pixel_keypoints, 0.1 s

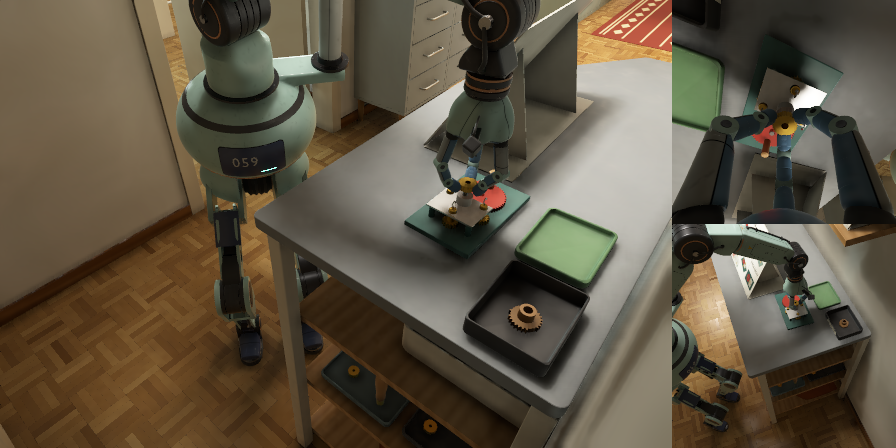R 206 -65 733, 3 76 65, -63 -49 60, 22, tips 0 -18 146, 17 10 146, -16 9 146. Base. Camera 510, -1 -76 -65

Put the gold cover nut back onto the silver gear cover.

R643336504638445510623434497t500512494i484492492m513491493 B500500500
